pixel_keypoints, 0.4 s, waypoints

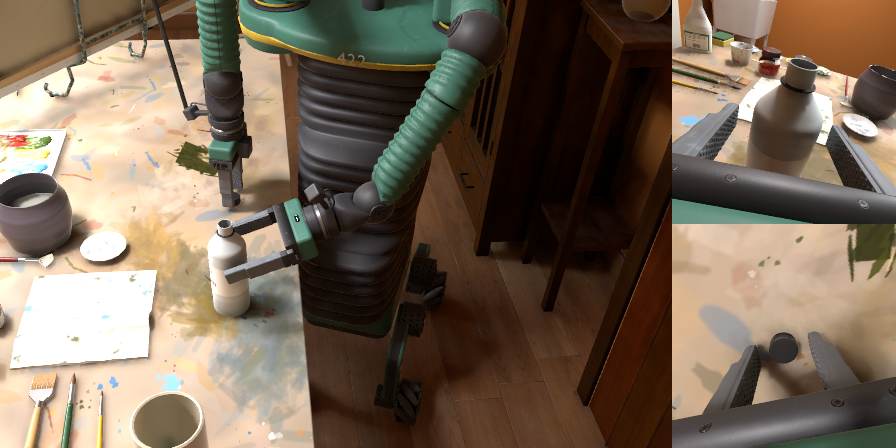R -216 -66 1521, -2 77 63, 18 -62 76, 52. L -182 51 1227, -94 34 -4, -25 -62 74, 94. Camera 944, 3 -77 -63

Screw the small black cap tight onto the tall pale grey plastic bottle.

R393383503391471503401441503 L454510501382516498392578501
